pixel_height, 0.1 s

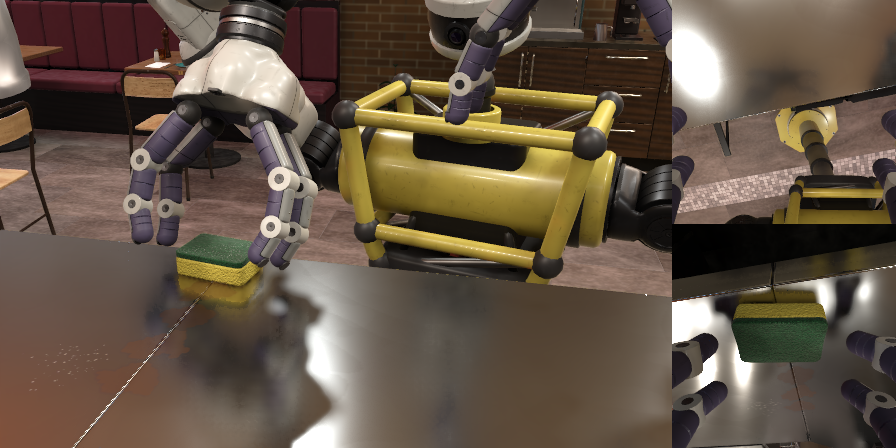R -149 340 763, -17 88 -44, 93 0 -37, 136, tips 29 -82 235, 29 79 235, -29 79 236, -29 -79 236. L 253 175 727, 0 100 0, -90 0 44, 202, tips 29 117 235, 29 -117 235, -29 -117 235, -29 117 235. Camera 395, 0 39 92, 100 0 0

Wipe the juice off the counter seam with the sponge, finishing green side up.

R212211086500500500512t500496500i500507499m500508499r500493499 L571110220
